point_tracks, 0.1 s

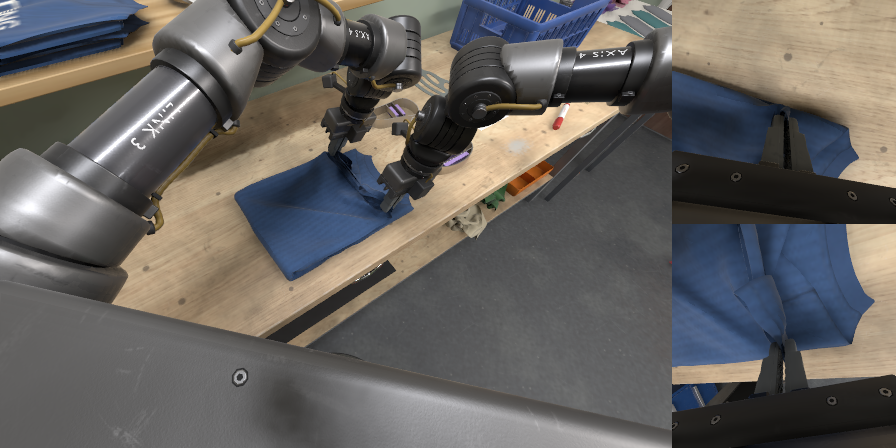R 113 -42 587, -26 53 81, 81 -33 48, 5. L -3 -187 681, -33 41 85, 81 -33 48, 4. Base. Head 12 57. Camera 683, 0 -54 -84
0: (415.2, 164.8, 0.490)
1: (383.3, 205.4, 0.582)
2: (391.6, 202.0, 0.593)
10: (352.2, 111.8, 0.579)
11: (337.7, 147.2, 0.687)
12: (329.9, 149.2, 0.676)
base: (0.000, 0.000, 0.000)
head: (0.202, 1.000)

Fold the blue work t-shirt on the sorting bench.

0: (416.1, 165.1, 0.495)
1: (385.1, 205.0, 0.587)
2: (391.7, 202.2, 0.597)
10: (354.0, 112.7, 0.584)
11: (338.8, 147.8, 0.691)
12: (331.8, 149.5, 0.681)
head: (0.200, 1.000)
